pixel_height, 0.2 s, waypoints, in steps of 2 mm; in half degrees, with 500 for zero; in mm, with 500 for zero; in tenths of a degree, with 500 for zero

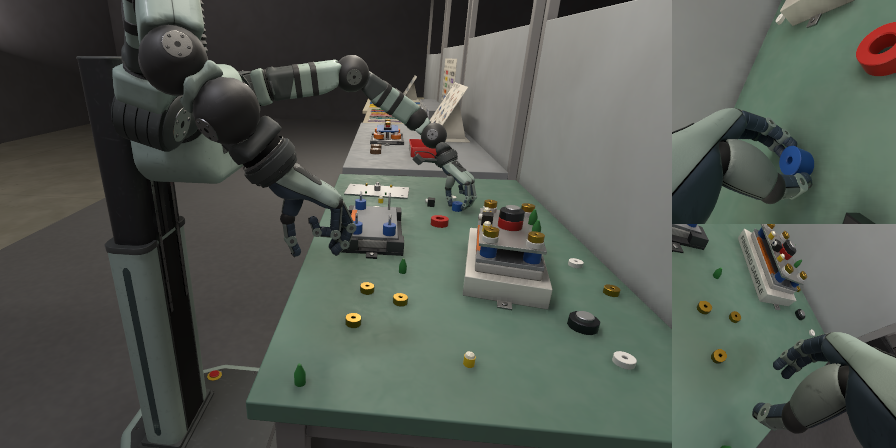R -25 231 503, 0 100 0, 97 0 23, 38, tips 12 14 104, 20 64 105, 5 65 105, -8 34 55. L 340 377 1106, 0 100 -2, -76 1 65, 26, tips 13 -20 105, 20 -59 106, 5 -59 105, -8 -34 55. Base. Camera 1248, 0 37 93, 100 -1 0

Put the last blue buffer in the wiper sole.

R315245508t500500500i500500500m500500500r500500500 L457203436500500500498t500497499i500503500m500501500r500500500 B500500500
